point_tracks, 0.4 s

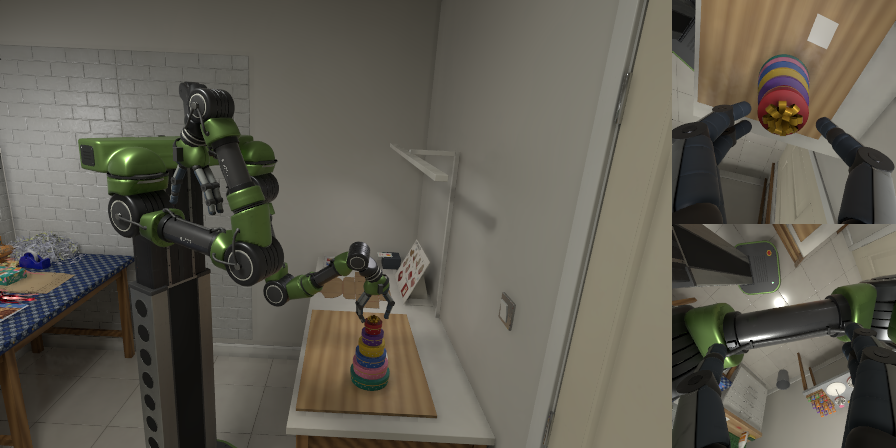R -339 -51 960, -5 96 27, 85 18 -49, 126, tips 0 -75 146, 12 74 147, -12 74 147. L 133 320 1400, -4 96 26, 97 -2 25, 72, tips 0 45 145, 12 -44 147, -12 -44 147. Base. Camera 1742, 4 -96 -27
0: (190.5, 150.9, 0.927)
1: (173.0, 197.2, 0.996)
2: (214.6, 206.6, 0.924)
3: (0.000, -0.075, 0.146)
4: (0.012, 0.074, 0.147)
5: (-0.012, 0.074, 0.147)
10: (375.8, 282.9, 1.369)
11: (385.7, 313.9, 1.411)
12: (360.8, 315.9, 1.388)
13: (0.000, 0.045, 0.145)
14: (0.012, -0.044, 0.147)
15: (-0.012, -0.044, 0.147)
base: (0.000, 0.000, 0.000)

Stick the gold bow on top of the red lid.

0: (190.7, 150.9, 0.927)
1: (173.1, 197.2, 0.996)
2: (214.8, 206.6, 0.924)
10: (365.8, 271.8, 1.356)
11: (376.0, 303.2, 1.400)
12: (350.6, 305.1, 1.377)
